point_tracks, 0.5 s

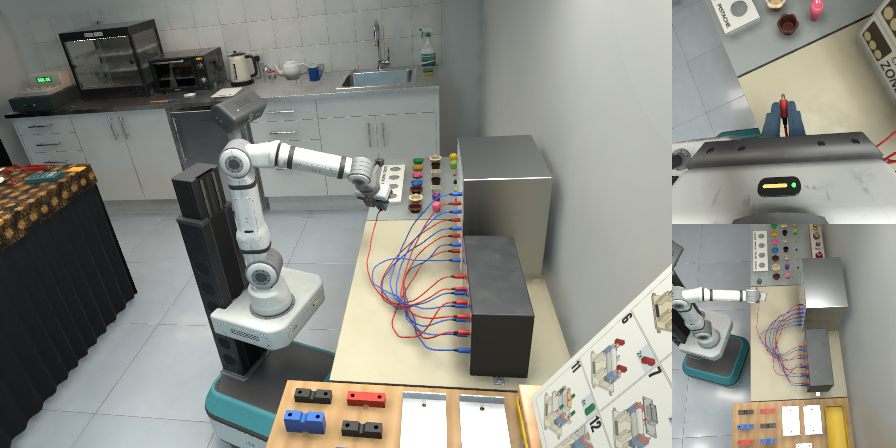R 156 -60 1642, 37 44 82, 86 17 -48, 10. Base. Camera 909, -11 -87 -49
0: (370.0, 187.5, 1.543)
1: (376.9, 204.5, 1.649)
2: (385.0, 205.8, 1.635)
base: (0.000, 0.000, 0.000)

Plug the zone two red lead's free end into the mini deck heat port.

0: (379.2, 175.8, 1.491)
1: (394.2, 195.7, 1.581)
2: (398.6, 197.5, 1.567)
